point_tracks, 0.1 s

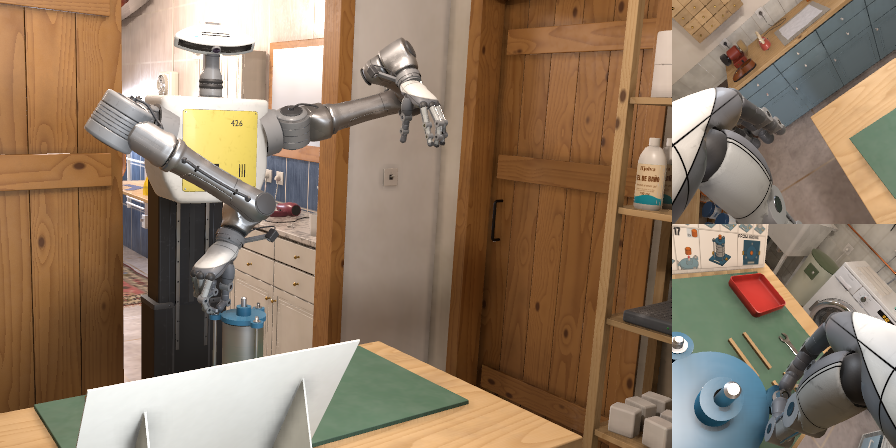R -257 187 1528, -4 99 16, -52 12 -85, 1, tips 18 39 122, 19 64 124, 7 49 68, -11 47 60. L 199 -209 1770, -4 99 16, -56 -16 81, 104, tips 9 10 133, 25 -112 135, 7 -113 135, -11 -113 131. Base. Camera 626, 4 -99 -16
0: (215.1, 255.5, 1.509)
1: (217.5, 309.5, 1.537)
2: (211.1, 311.6, 1.519)
3: (0.018, 0.039, 0.122)
4: (0.019, 0.064, 0.124)
5: (0.007, 0.049, 0.068)
6: (-0.011, 0.047, 0.060)
10: (418.7, 89.0, 1.750)
11: (399.7, 136.8, 1.820)
12: (432.5, 140.0, 1.720)
13: (0.009, 0.010, 0.133)
14: (0.025, -0.112, 0.135)
15: (0.007, -0.113, 0.135)
16: (-0.011, -0.113, 0.131)
base: (0.000, 0.000, 0.000)

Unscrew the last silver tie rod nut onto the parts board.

0: (215.0, 255.5, 1.506)
1: (215.2, 309.3, 1.535)
2: (213.2, 312.0, 1.516)
3: (0.018, 0.048, 0.119)
4: (0.021, 0.055, 0.120)
6: (-0.011, 0.046, 0.060)
10: (418.6, 89.0, 1.750)
11: (399.6, 136.8, 1.820)
12: (432.4, 140.0, 1.719)
